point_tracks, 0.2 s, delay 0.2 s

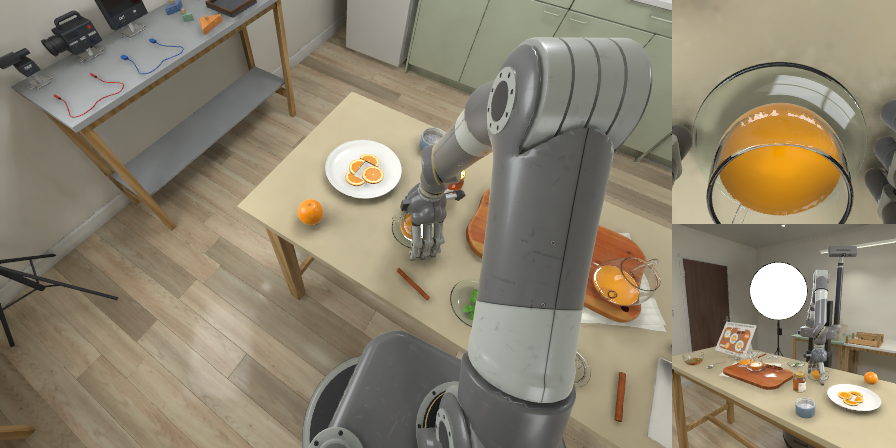R 230 14 924, 0 52 85, 17 84 -51, 142, tips 0 -83 177, 30 80 179, 0 82 179, -30 80 179. Base. Head 28 60. Camera 827, 0 -51 -86
0: (423.8, 204.4, 0.822)
1: (406.1, 205.3, 0.965)
2: (422.8, 252.5, 0.883)
3: (0.000, -0.083, 0.177)
4: (0.030, 0.080, 0.179)
5: (0.000, 0.082, 0.179)
6: (-0.030, 0.080, 0.179)
base: (0.000, 0.000, 0.000)
head: (0.486, 1.041)

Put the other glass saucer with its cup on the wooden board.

0: (423.7, 204.0, 0.821)
1: (406.0, 205.2, 0.965)
2: (422.8, 252.4, 0.882)
3: (0.000, -0.084, 0.175)
4: (0.030, 0.081, 0.178)
5: (0.000, 0.081, 0.178)
6: (-0.030, 0.081, 0.178)
head: (0.483, 1.040)
